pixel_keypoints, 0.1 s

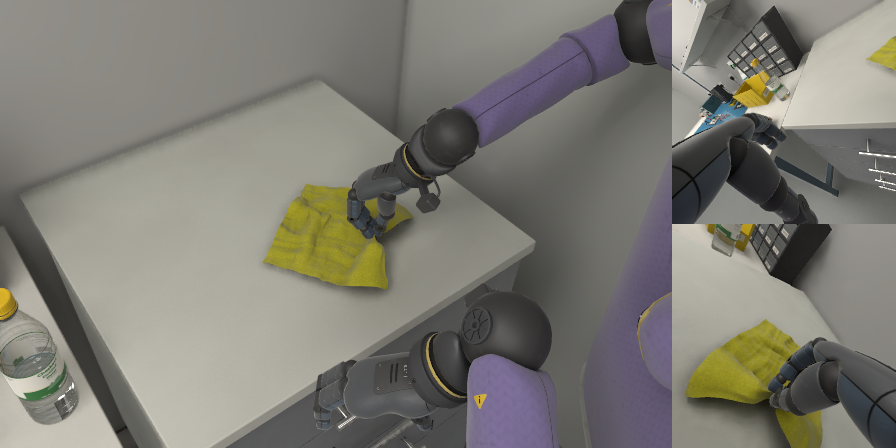R 54 4 973, 2 72 69, -94 -22 25, 0, tips 16 31 107, 26 42 107, 7 42 107. L 39 195 662, -1 71 70, 99 8 -7, 83, tips 17 11 104, 26 -92 107, 7 -92 107. Camera 725, 1 -72 -70

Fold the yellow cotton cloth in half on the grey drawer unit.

R507375488521475486509472487t501516495i500492495m500495497 L543682499
